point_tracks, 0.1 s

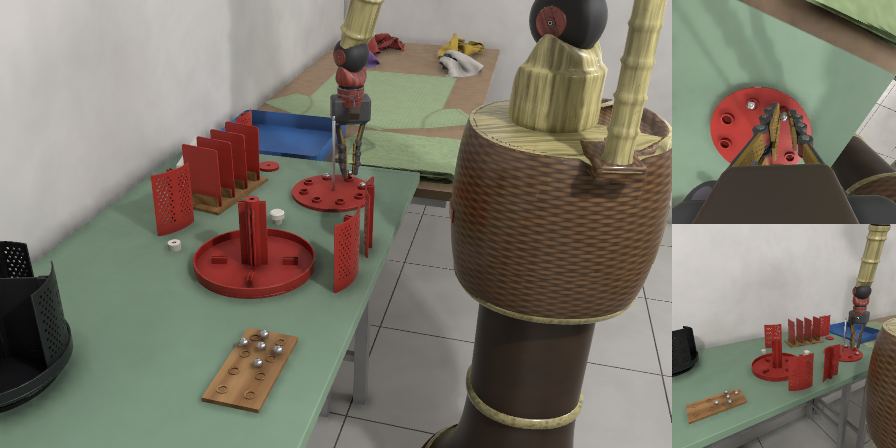R 33 -140 1689, -1 89 46, 99 -6 12, 14. Base. Camera 699, 1 -89 -46
0: (349.2, 119.4, 1.633)
1: (341.6, 166.3, 1.687)
2: (355.2, 165.7, 1.691)
base: (0.000, 0.000, 0.000)

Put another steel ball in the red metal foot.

0: (349.2, 122.2, 1.638)
1: (342.6, 168.9, 1.691)
2: (354.0, 168.4, 1.695)
